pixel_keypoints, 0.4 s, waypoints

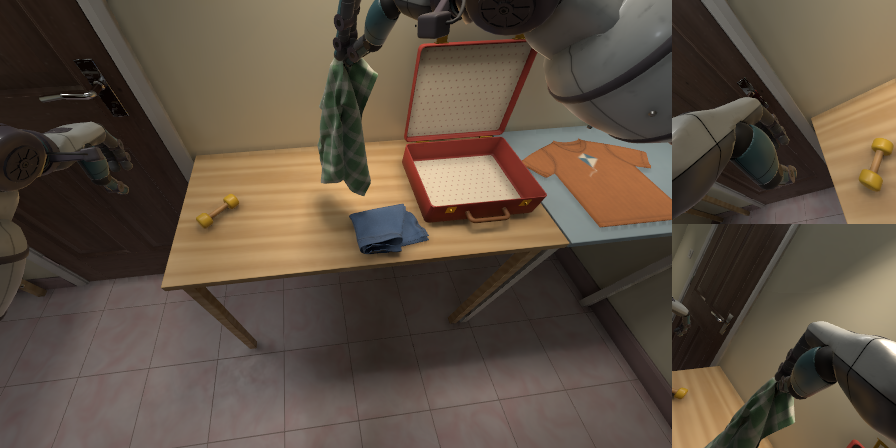R 16 -280 443, -35 19 92, -57 -82 -5, 0, tips 18 49 154, 29 60 154, 3 60 154. L -460 -104 588, -6 42 91, 28 88 -39, 41, tips 22 -27 153, 29 -88 155, 6 -88 155. Base. Head -6 54. Camera 599, 0 -59 -81

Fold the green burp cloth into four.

R510142489485257491478241491t507537483i499478489m503489494 L241366500285445498285407502t500500500i500499500m500500500 B500500500
